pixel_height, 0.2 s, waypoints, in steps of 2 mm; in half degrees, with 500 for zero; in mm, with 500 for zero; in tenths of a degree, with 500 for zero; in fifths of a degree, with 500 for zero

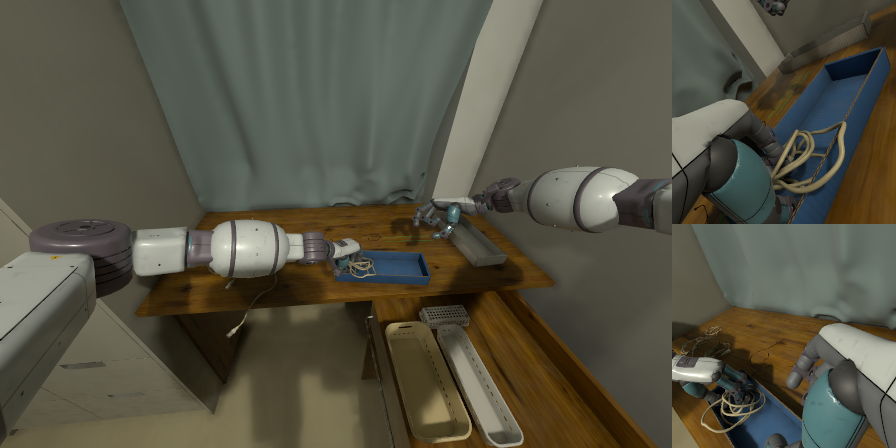R 305 461 612, -62 71 -35, -49 0 87, 38, tips 22 18 143, 22 98 145, 9 54 93. L 58 620 593, 17 97 18, -66 25 -71, 26, tips 21 -35 154, 30 -81 154, 6 -81 154. Base. Head 0 36. Camera 750, 0 58 81, 100 0 0

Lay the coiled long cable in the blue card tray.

R424229145500500500499t500500500i500500500m500500500 L350264070498500502501t499501500i500499500m500500500 B500500500 E500499
